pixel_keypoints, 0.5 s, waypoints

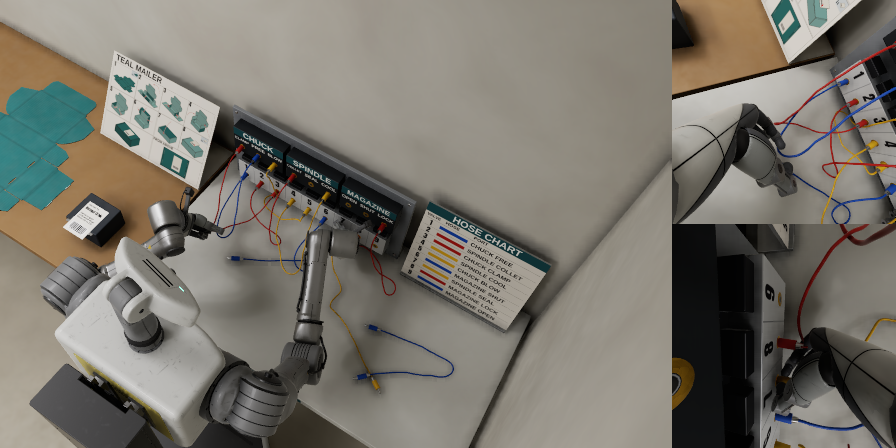R 12 16 1949, -29 -54 79, 30 73 61, 2, tips 17 36 121, 19 63 122, 7 46 74, -11 45 66. L -340 19 1845, 79 30 53, 54 8 -84, 12, tips 16 -31 122, 18 -71 123, 7 -47 80, -11 -44 71. Base. Camera 1715, 8 -54 -84

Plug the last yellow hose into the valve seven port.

R515539500502500498505512502t499493501i498511502m500501506r500498505 L347490500387510498382508502t500500499i499500500m500500500r500500500 B500499500
